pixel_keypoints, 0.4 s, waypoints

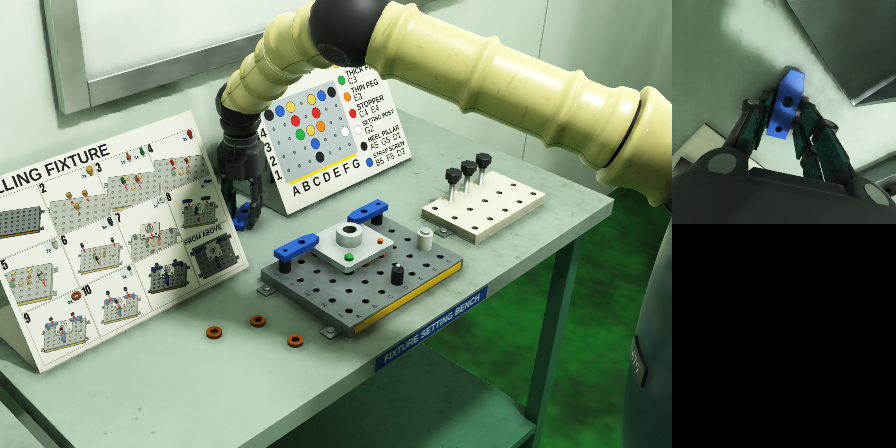R -185 -27 1718, -4 85 53, 98 14 -16, 38. Camera 913, 3 -85 -53

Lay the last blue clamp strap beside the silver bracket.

R405402502400480501411483504
